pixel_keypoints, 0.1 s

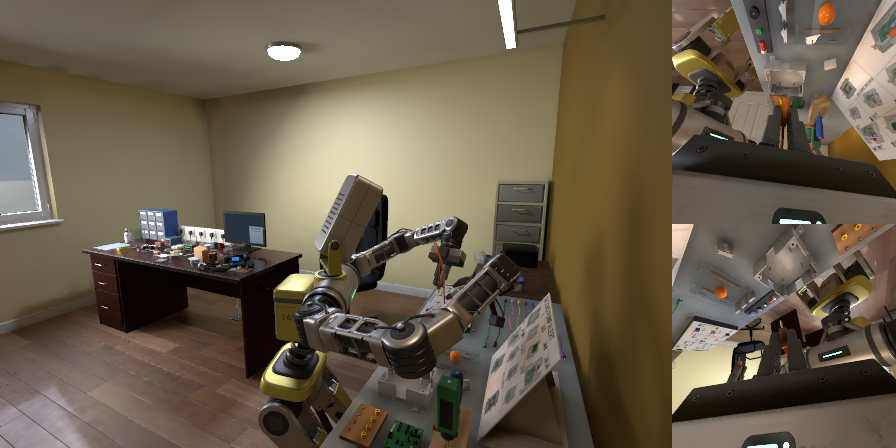R 298 238 904, -33 64 69, -85 10 -51, 10. L 343 196 1144, -38 89 -27, 73 10 -68, 10. Base. Camera 671, -2 -99 -17

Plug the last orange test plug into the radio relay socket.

R639598500614632497608634503 L611537500604587503598585497 B497500505
